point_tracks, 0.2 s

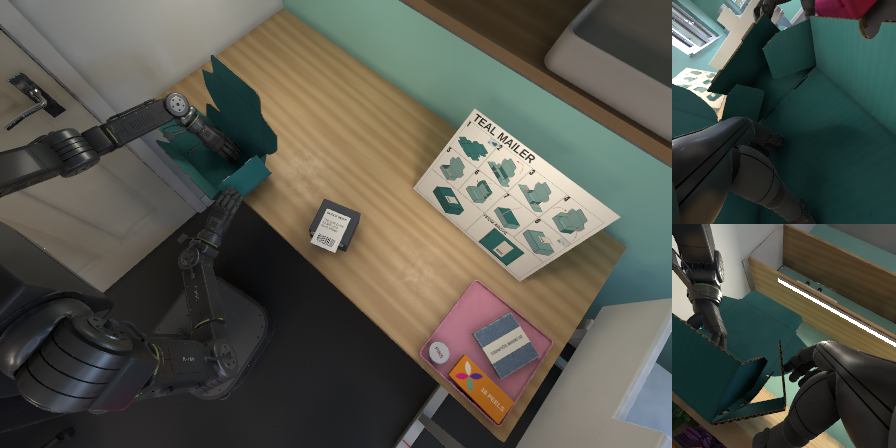R -319 -65 957, 27 -52 81, 31 -75 -59, 69, tips 12 -1 104, 17 84 104, 3 78 105, -11 78 102, -23 77 91. L -382 -235 1067, 10 28 95, -82 -52 24, 81, tips 13 12 100, 18 -88 105, 3 -86 105, -11 -86 102, -24 -85 88. Base. Camera 1736, 1 -34 -94
0: (205.7, 222.0, 0.860)
1: (228.1, 212.7, 0.983)
2: (231.3, 189.6, 0.932)
3: (0.012, -0.001, 0.104)
4: (0.017, 0.084, 0.104)
5: (0.003, 0.078, 0.105)
6: (-0.011, 0.078, 0.102)
7: (-0.023, 0.077, 0.091)
10: (204.0, 133.9, 0.953)
11: (210.9, 146.5, 1.079)
12: (232.8, 160.4, 1.055)
13: (0.013, 0.012, 0.100)
14: (0.018, -0.088, 0.105)
15: (0.003, -0.086, 0.105)
16: (-0.011, -0.086, 0.102)
17: (-0.024, -0.085, 0.088)
base: (0.000, 0.000, 0.000)

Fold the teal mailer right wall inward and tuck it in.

0: (210.5, 217.9, 0.860)
1: (232.2, 209.7, 0.984)
2: (235.2, 185.4, 0.931)
3: (0.012, -0.002, 0.105)
4: (0.017, 0.082, 0.105)
5: (0.003, 0.081, 0.105)
6: (-0.011, 0.081, 0.102)
7: (-0.023, 0.082, 0.089)
10: (204.9, 135.6, 0.961)
11: (212.0, 148.4, 1.086)
12: (231.8, 161.2, 1.065)
13: (0.013, 0.011, 0.101)
14: (0.018, -0.086, 0.105)
15: (0.004, -0.078, 0.106)
17: (-0.024, -0.085, 0.087)
